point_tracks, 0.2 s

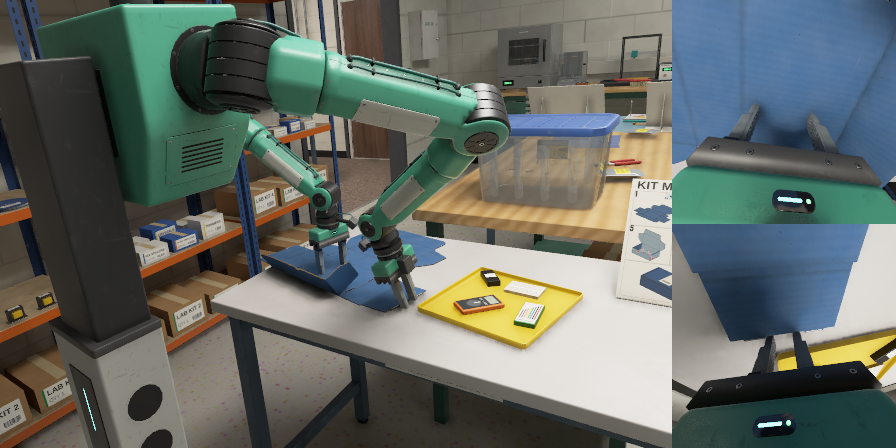R 173 181 1232, 36 90 26, 64 -44 63, 26. L -10 119 1479, 9 94 32, -76 27 -59, 70. Base. Camera 590, -9 -94 -31
0: (390.1, 254.3, 1.201)
1: (401.6, 303.5, 1.217)
2: (412.2, 293.2, 1.247)
10: (327.4, 225.2, 1.441)
11: (319.1, 269.6, 1.453)
12: (343.2, 259.6, 1.506)
base: (0.000, 0.000, 0.000)

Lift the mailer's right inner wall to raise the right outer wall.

0: (388.0, 253.3, 1.207)
1: (398.1, 302.6, 1.224)
2: (410.1, 292.8, 1.250)
10: (327.5, 228.2, 1.443)
11: (319.6, 272.5, 1.455)
12: (343.5, 262.3, 1.508)
